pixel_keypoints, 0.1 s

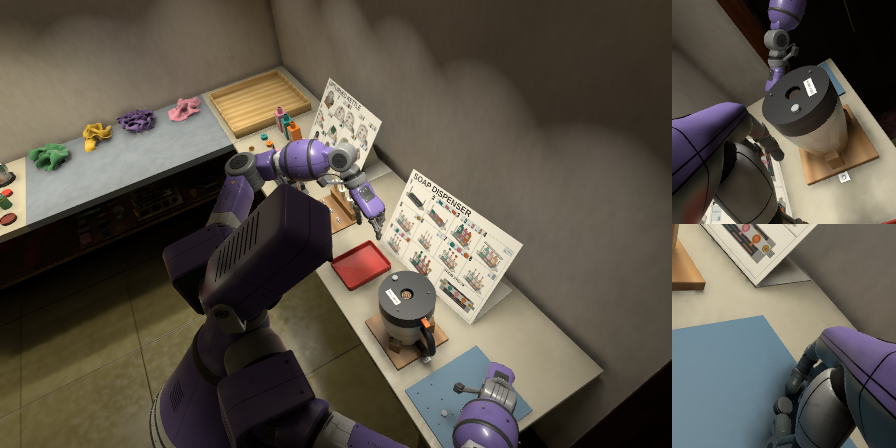R 412 441 1104, 11 67 74, 51 -67 53, 13, tips 17 27 106, 17 67 108, 6 44 74, -10 41 66. L 94 13 1182, 11 67 74, -63 -53 57, 45, tips 15 -6 124, 15 -88 125, 7 -44 74, -10 -40 66. Base. Camera 1151, -11 -67 -74

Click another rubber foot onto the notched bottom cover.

R659717502648754500653734504t500500500i500500500m500500500r500500500 L529461500523496502540515498t499501500m500500500r500500499
